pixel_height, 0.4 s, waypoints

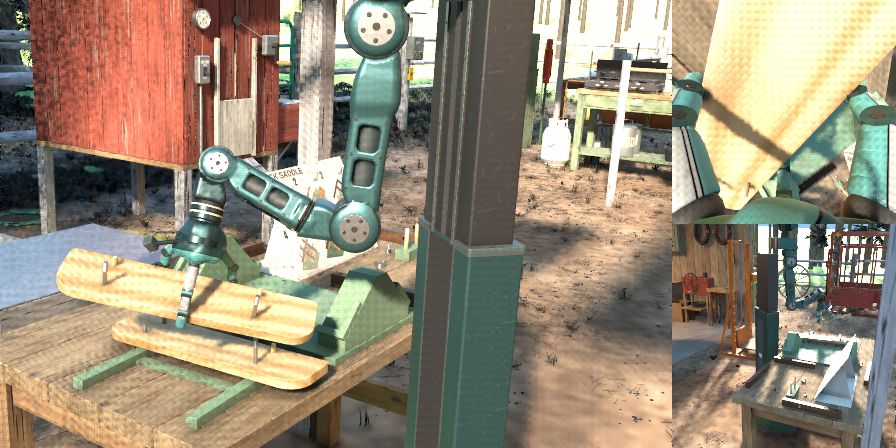R -247 488 1387, -19 93 33, 6 -32 95, 139, tips 0 -94 147, 61 35 153, -60 35 153. Base. Camera 641, 1 25 97, 100 -4 0

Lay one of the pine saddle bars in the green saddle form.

R198276164526465507484t499532510i476488501m524484500 B500500500
